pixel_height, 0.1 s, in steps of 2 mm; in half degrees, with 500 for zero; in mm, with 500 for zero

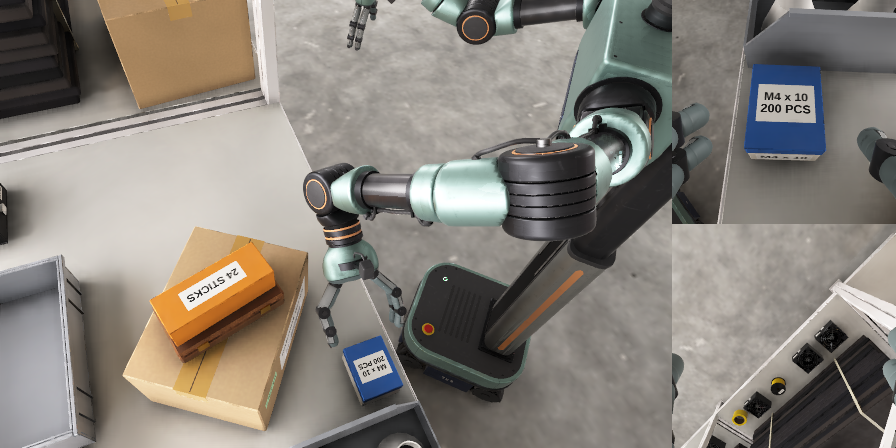R 122 796 1187, 0 100 0, -40 0 -92, 126, tips 0 -75 146, 12 74 147, -12 74 147. L 87 734 285, 26 68 -69, -94 0 -35, 95, tips 0 57 146, 12 -55 147, -12 -55 147. Camera 1958, 4 83 55, 100 -5 0

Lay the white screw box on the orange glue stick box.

R363028581500500500500 L364329610499500500501t500500500i500500500m500500500
